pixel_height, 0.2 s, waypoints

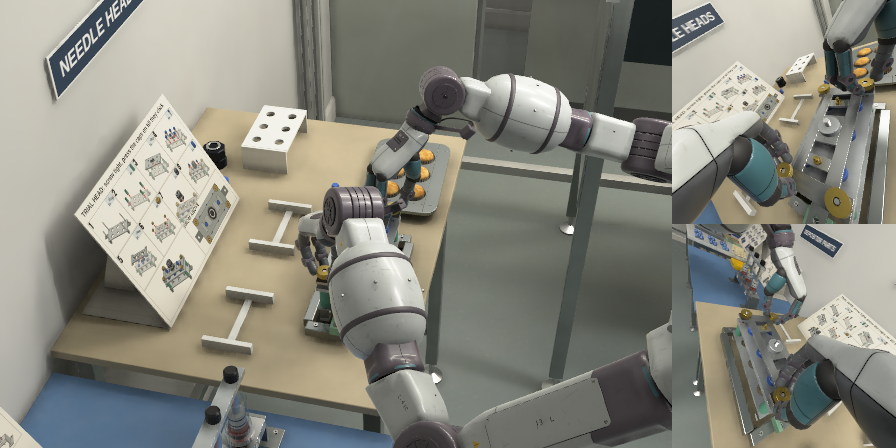R 86 1211 1520, 0 100 1, -89 0 -46, 21, tips 21 37 153, 34 78 155, 9 78 155. L -51 1214 1330, -1 100 -1, 60 -1 -80, 21, tips 22 -36 153, 34 -78 155, 9 -78 154. Base. Camera 1349, -2 64 77, 100 3 0

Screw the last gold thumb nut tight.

R392203138500585501484t502515496i499492498m499493497 L323268136500585499483t500485497i499506498m499507498 B501500500
